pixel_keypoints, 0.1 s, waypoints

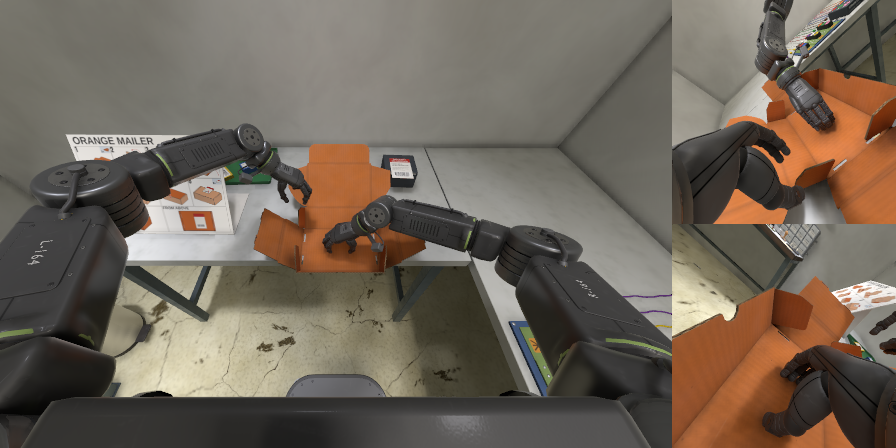R 15 80 683, 0 62 79, -100 -7 5, 50, tips 13 11 104, 17 72 105, 3 75 105, -10 76 102, -23 77 91. L -119 -71 658, 0 64 77, -100 0 0, 39, tips 13 -14 104, 19 -66 106, 5 -64 105, -8 -34 56, -18 -33 50. Base. Head 0 52. Camera 1450, 0 -62 -78

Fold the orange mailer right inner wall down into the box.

R505504510517541508492538509t500494500i500503500m500500500r500501500l500502499 L457422534455470529471470529t500496500i500505500m500505500r500501501l500500500 B500500500 E503498
